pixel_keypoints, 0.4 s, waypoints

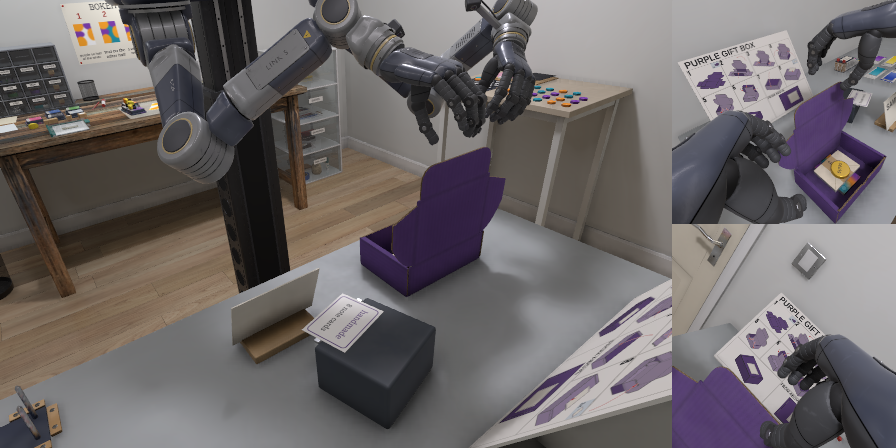R 173 -139 634, 35 90 27, 75 -10 -65, 50, tips 15 14 124, 21 79 126, 4 79 125, -12 80 122, -27 82 109. L 273 -213 797, -45 86 23, -21 -35 91, 44, tips 15 -17 125, 21 -76 125, 4 -77 125, -12 -77 122, -27 -79 109. Base. Camera 473, -5 -87 -50

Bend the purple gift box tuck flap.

R591239501592368503638351498t500500500i500500500m500500500r500500500l500500500 L706297474650372430685386435t500500500i500500500m500500500r500500500l500499501 B500500500
